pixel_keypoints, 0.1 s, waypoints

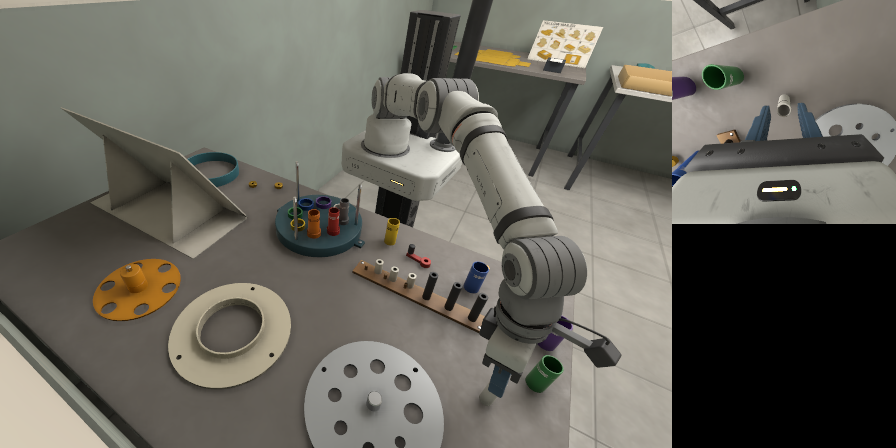R 262 239 510, 7 84 54, -67 44 -59, 39. Base. Camera 578, 5 -77 -63

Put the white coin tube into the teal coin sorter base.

R680655510669709510655750510 B500500500
